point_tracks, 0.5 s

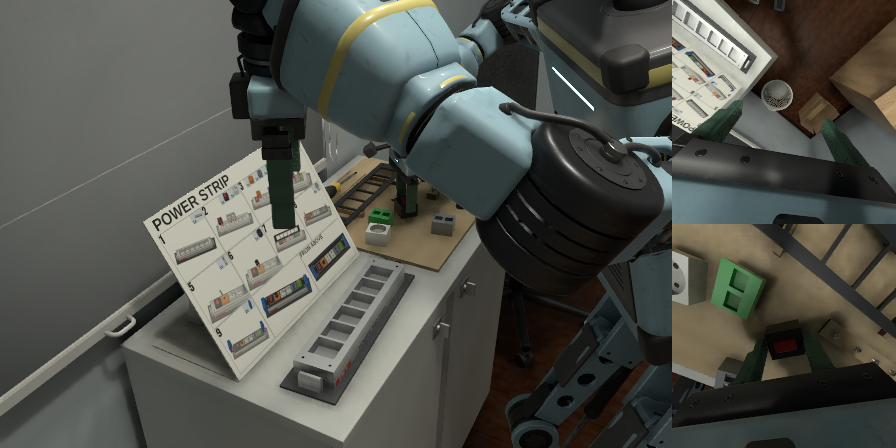R 161 -52 1477, 2 86 51, -29 -49 83, 49. L -49 -38 644, 2 86 51, 1 51 -86, 110. Base. Camera 753, -2 -86 -51
0: (406.7, 152.5, 1.415)
1: (410.7, 207.2, 1.448)
2: (399.4, 193.5, 1.506)
10: (278.2, 67.3, 0.583)
11: (282.2, 217.5, 0.589)
12: (289.7, 157.3, 0.700)
base: (0.000, 0.000, 0.000)

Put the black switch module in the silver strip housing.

0: (407.0, 144.1, 1.404)
1: (409.9, 198.0, 1.443)
2: (400.7, 187.1, 1.489)
